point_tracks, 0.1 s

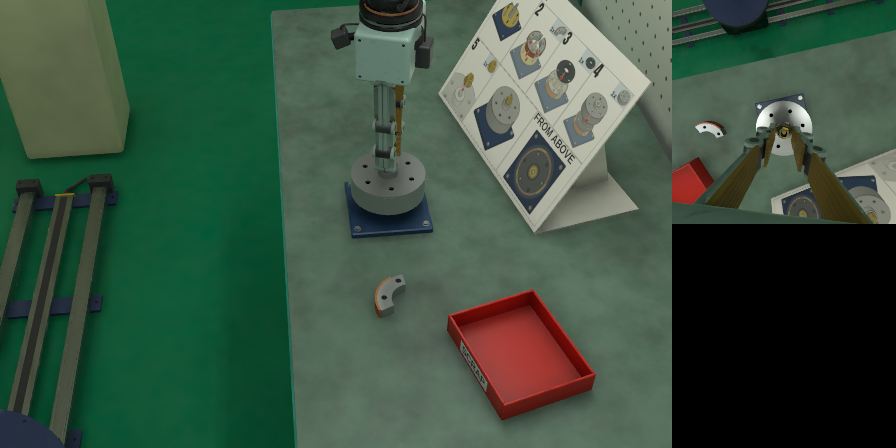R 84 -119 1400, 3 73 68, 26 -66 70, 31. Camera 999, -3 -73 -68
0: (388.6, 86.0, 1.318)
1: (384.0, 158.6, 1.382)
2: (391.0, 139.3, 1.418)

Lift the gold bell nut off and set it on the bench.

0: (388.8, 86.0, 1.318)
1: (378.7, 157.2, 1.385)
2: (396.4, 140.8, 1.415)
